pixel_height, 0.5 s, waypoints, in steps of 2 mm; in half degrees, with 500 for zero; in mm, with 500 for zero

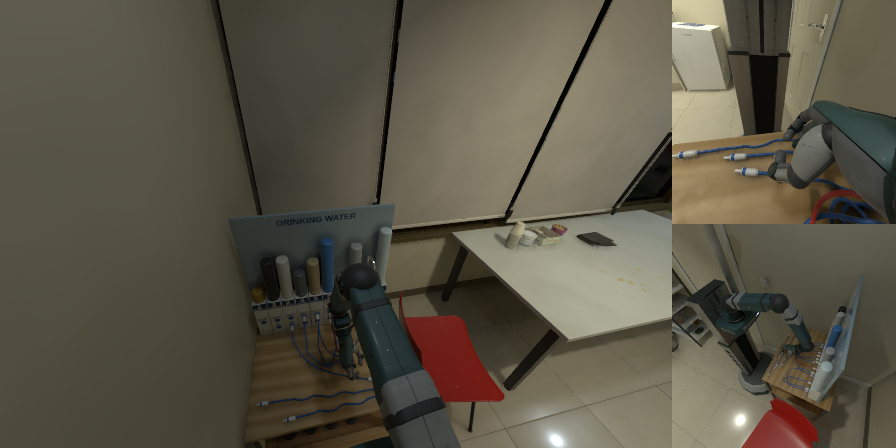R 88 892 402, 53 83 -19, -37 2 -93, 9, tips 18 30 106, 17 65 108, 6 43 74. Camera 1775, 0 54 84, 100 0 0

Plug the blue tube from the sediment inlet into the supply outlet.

R366380399499508503499i500500500m500500500
